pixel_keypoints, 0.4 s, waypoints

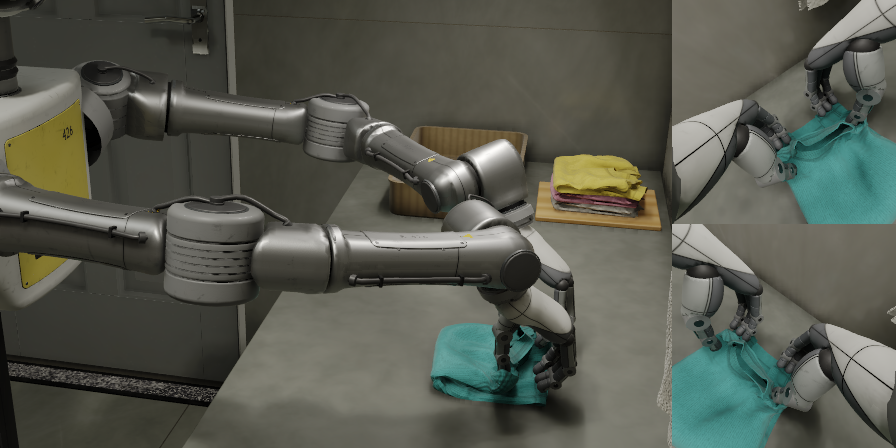R 248 191 1331, -15 82 55, 99 15 5, 31, tips 15 27 134, 25 74 135, 7 74 135, -12 74 131. L 269 151 1427, -21 94 26, -91 -29 30, 32, tips 15 -27 134, 25 -75 135, 7 -75 135, -12 -74 131. Base. Camera 726, 0 -92 -38

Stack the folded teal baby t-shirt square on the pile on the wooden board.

R727609497704718498740716494t500501500i500500501m500499500r500501500 L726541495705662491739667489t500499500i500500500m500500500r500499500 B500500500
